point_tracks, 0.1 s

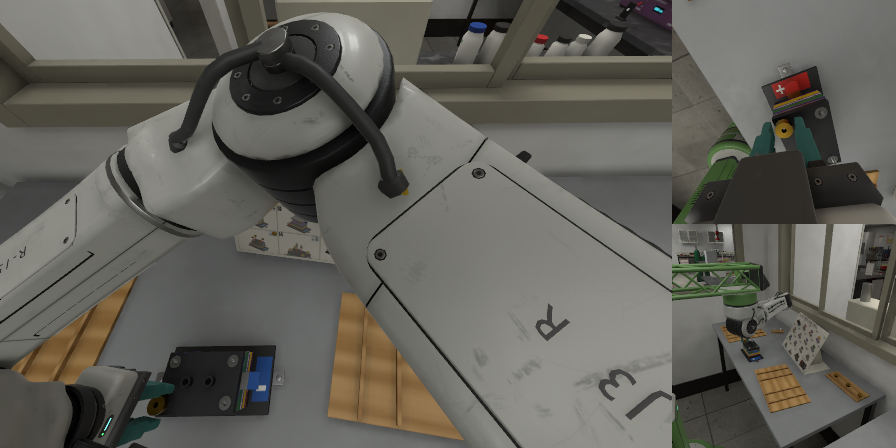R -269 267 336, 0 52 86, 15 -84 51, 31. Base. Camera 529, 0 -52 -85
0: (72.4, 423.2, 0.234)
1: (142.2, 426.8, 0.323)
2: (161.6, 383.7, 0.349)
base: (0.000, 0.000, 0.000)

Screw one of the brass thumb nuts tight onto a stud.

0: (73.6, 422.9, 0.234)
1: (149.1, 412.9, 0.331)
2: (156.8, 395.9, 0.342)
